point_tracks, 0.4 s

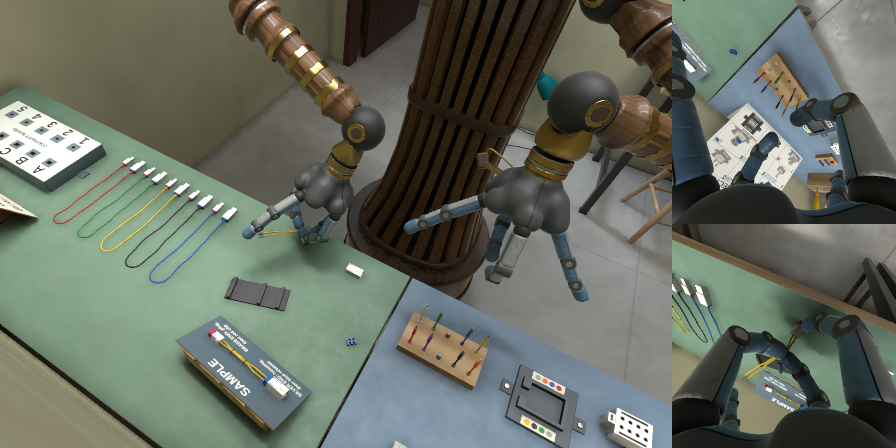R -82 16 920, -47 68 56, 50 73 -47, 0, tips 0 -9 162, 48 0 181, -2 9 162, -133 0 167. L 258 73 691, -23 82 53, 33 -45 83, 30, tips 0 25 163, 146 0 158, 0 -25 163, -143 0 160. Base. Camera 1577, 6 -63 -77
0: (322.7, 191.3, 0.853)
1: (296.3, 227.0, 0.925)
2: (300.4, 233.6, 0.915)
3: (0.000, -0.009, 0.162)
4: (0.048, 0.000, 0.181)
5: (-0.002, 0.009, 0.162)
6: (-0.133, 0.000, 0.167)
10: (522.7, 206.5, 0.627)
11: (489.1, 258.5, 0.712)
12: (488.6, 274.6, 0.670)
13: (0.000, 0.025, 0.163)
14: (0.146, 0.000, 0.158)
15: (0.000, -0.025, 0.163)
16: (-0.143, 0.000, 0.160)
base: (0.000, 0.000, 0.000)

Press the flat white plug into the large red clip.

0: (322.9, 184.9, 0.839)
1: (296.5, 221.7, 0.912)
2: (300.7, 228.4, 0.902)
3: (0.000, -0.003, 0.159)
4: (0.044, 0.000, 0.179)
5: (-0.001, 0.000, 0.156)
10: (522.4, 206.8, 0.627)
11: (488.9, 258.9, 0.712)
12: (488.4, 275.1, 0.670)
14: (0.146, 0.000, 0.157)
15: (0.000, -0.026, 0.163)
16: (-0.147, 0.000, 0.156)
